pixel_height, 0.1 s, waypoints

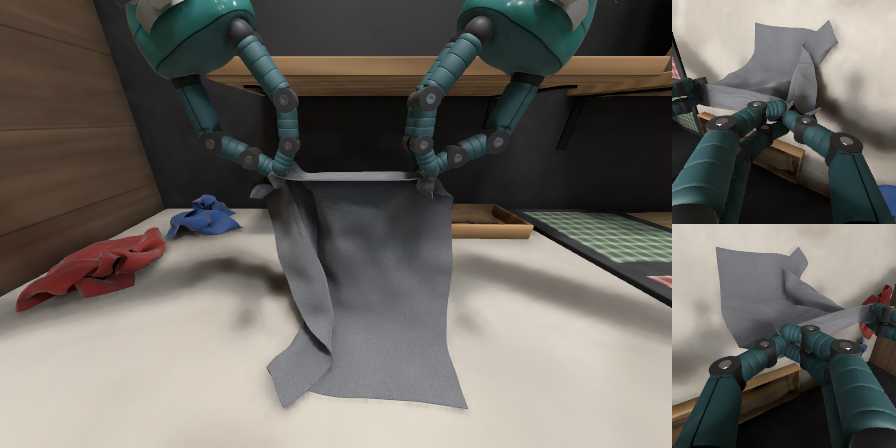R 91 36 218, -43 90 3, -90 -43 -1, 0, tips 0 -4 145, 12 5 145, -12 6 147. L -58 37 219, 43 90 4, -90 43 1, 0, tips 0 7 145, 12 -6 145, -12 0 146. Base. Head 0 25. Camera 246, 0 42 91, 100 0 0

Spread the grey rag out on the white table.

R414183178511500494500t500524485i500486492m500477488 L284183178511499506500t500477486i500516492m500519489 B500500500 E500503
